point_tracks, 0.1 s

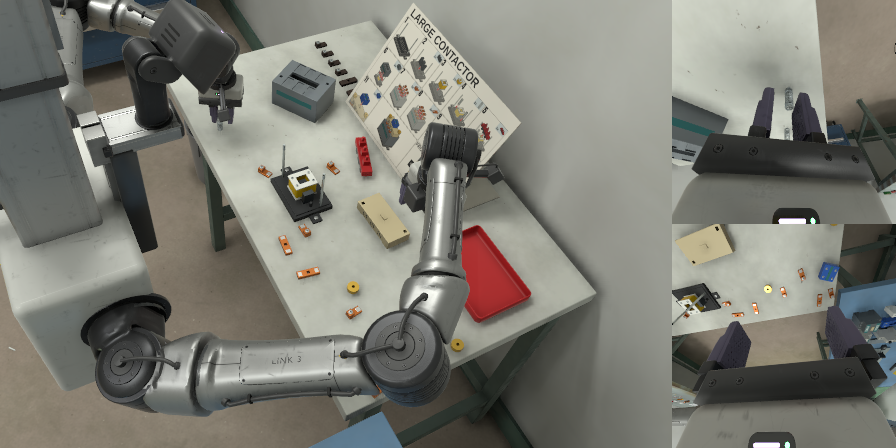R 152 -10 1122, -9 58 81, 45 75 -49, 94. L -262 -255 1530, -9 59 80, -100 -6 -6, 25. Base. Camera 1188, 9 -58 -81
0: (440.1, 171.5, 1.025)
1: (407.8, 192.9, 1.150)
2: (442.2, 242.9, 1.094)
10: (219.1, 73.1, 1.434)
11: (212.0, 112.4, 1.529)
12: (231.8, 113.8, 1.532)
base: (0.000, 0.000, 0.000)

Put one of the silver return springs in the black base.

0: (440.5, 171.3, 1.025)
1: (408.3, 192.8, 1.150)
2: (442.7, 242.7, 1.094)
10: (214.4, 72.6, 1.447)
11: (207.6, 111.0, 1.543)
12: (227.2, 112.9, 1.545)
